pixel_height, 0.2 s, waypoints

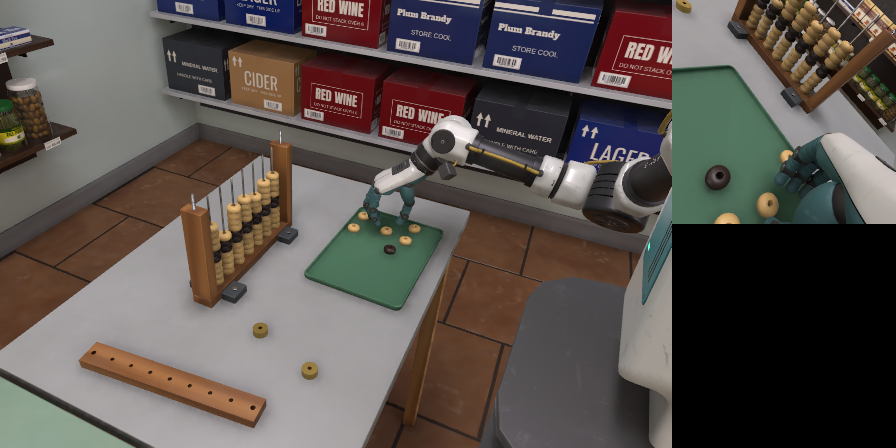R 139 609 911, 0 100 -1, -100 0 4, 31, tips 14 24 124, 21 70 126, 4 70 125, -13 70 122, -28 72 109. Base. Camera 650, 3 57 82, 100 -4 0

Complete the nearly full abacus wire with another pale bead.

R387225025500500501500t500500500i500500500r500499500l500500500 B500500500
